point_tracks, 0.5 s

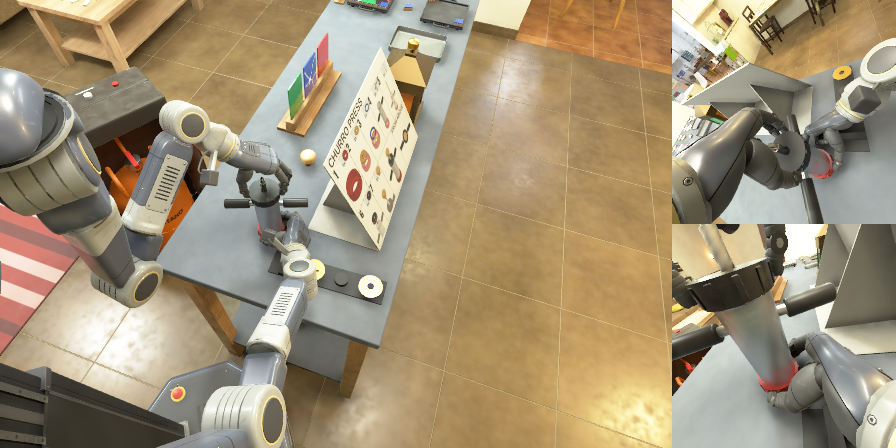R -157 13 1002, -67 -3 74, 53 -73 44, 59, tips 16 12 124, 24 87 128, 7 85 125, -10 43 56, -22 42 51. L -155 -75 878, -3 53 85, -98 17 -14, 60, tips 15 -6 125, 24 -81 126, 6 -81 126, -10 -41 57, -21 -41 51. Base. Camera 874, 3 -54 -84
0: (301.2, 230.5, 0.913)
1: (262.5, 240.0, 0.984)
2: (281.4, 216.9, 1.019)
3: (0.016, 0.012, 0.124)
4: (0.024, 0.087, 0.128)
5: (0.007, 0.085, 0.125)
6: (-0.010, 0.043, 0.056)
7: (-0.022, 0.042, 0.051)
10: (256.9, 151.8, 0.776)
11: (246.2, 191.9, 0.872)
12: (282.5, 186.2, 0.883)
13: (0.015, -0.006, 0.125)
14: (0.024, -0.081, 0.126)
15: (0.006, -0.081, 0.126)
16: (-0.010, -0.041, 0.057)
17: (-0.021, -0.041, 0.051)
base: (0.000, 0.000, 0.000)

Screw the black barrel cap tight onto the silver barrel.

0: (301.1, 230.5, 0.912)
1: (264.2, 237.8, 0.987)
2: (279.5, 218.9, 1.015)
3: (0.018, 0.049, 0.115)
4: (0.023, 0.078, 0.128)
5: (0.006, 0.058, 0.118)
6: (-0.011, 0.042, 0.056)
7: (-0.021, 0.041, 0.052)
10: (256.9, 153.2, 0.777)
11: (255.2, 182.0, 0.890)
12: (272.7, 200.2, 0.865)
13: (0.016, -0.029, 0.123)
14: (0.023, -0.070, 0.125)
15: (0.006, -0.070, 0.123)
16: (-0.011, -0.042, 0.056)
